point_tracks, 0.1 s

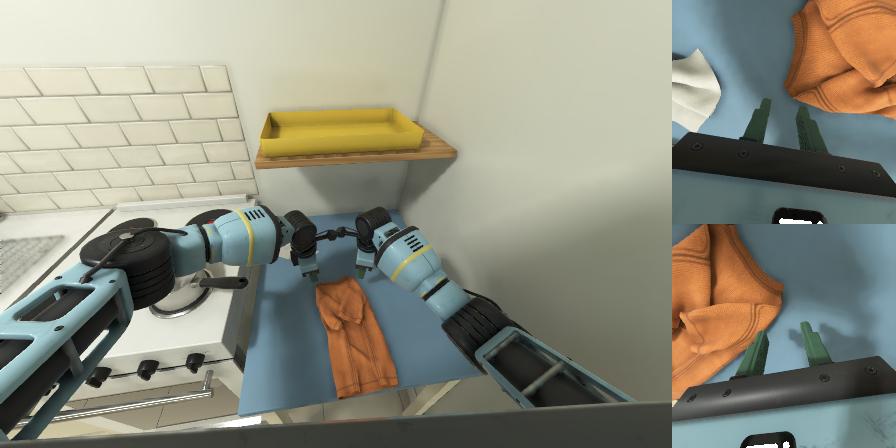R 82 142 721, -6 70 72, 18 -70 69, 43. L -72 153 706, 10 68 72, 22 69 -68, 34. Base. Head -3 40. Camera 1448, 0 -76 -64
0: (366.7, 243.7, 0.635)
1: (359.6, 275.6, 0.699)
2: (361.6, 259.3, 0.743)
10: (304.5, 248.6, 0.619)
11: (313.4, 278.9, 0.687)
12: (310.8, 264.4, 0.724)
base: (0.000, 0.000, 0.000)
head: (-0.048, 0.700)

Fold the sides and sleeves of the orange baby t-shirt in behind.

0: (364.9, 243.9, 0.646)
1: (357.4, 276.0, 0.707)
2: (357.0, 259.8, 0.752)
10: (306.6, 251.1, 0.627)
11: (315.3, 281.2, 0.693)
12: (312.5, 266.9, 0.731)
